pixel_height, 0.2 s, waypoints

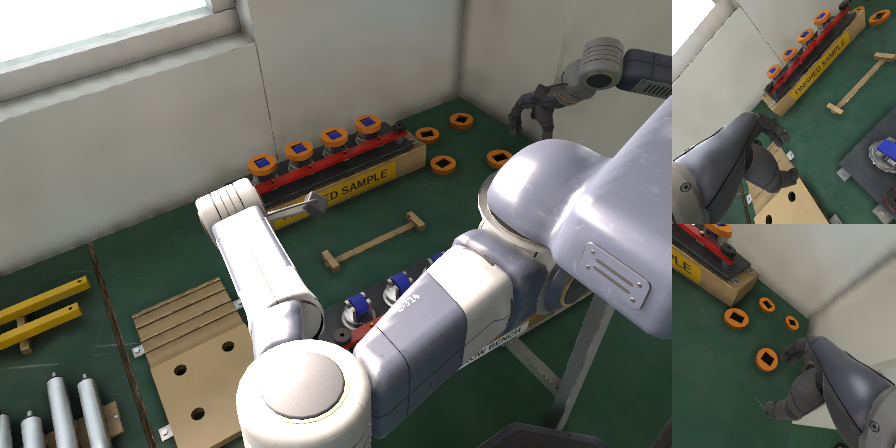R 356 664 954, 0 100 -1, -44 1 90, 68, tips 15 5 125, 24 88 126, 6 88 125, -10 40 66, -21 39 59. L -166 608 577, 1 100 0, 26 0 -97, 42, tips 15 -18 124, 24 -75 125, 7 -75 126, -10 -40 66, -22 -39 60. Base. Camera 760, -6 68 73, 100 8 0

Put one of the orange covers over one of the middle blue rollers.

R508134081500510500500t500501500i500499500m500500501r500500500l500500500 L262264152500500500501t500500500i500499500m500501500l500500500
